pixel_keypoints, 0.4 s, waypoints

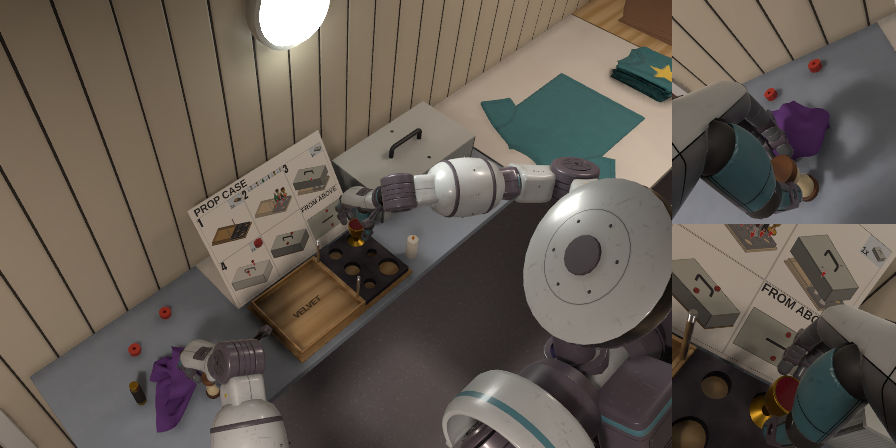R 53 6 1733, -2 62 78, -65 -60 47, 55, tips 21 20 154, 30 95 155, 5 96 154. L -288 348 1466, -2 63 78, 89 37 -27, 30, tips 22 -32 154, 30 -83 155, 6 -82 155. Base. Camera 2230, 0 -64 -77

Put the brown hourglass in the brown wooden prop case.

R520457499527513501510489498t500501500i500499500m501499500 L367686499380728500368719497t500491498i500504499m500502498 B500500500
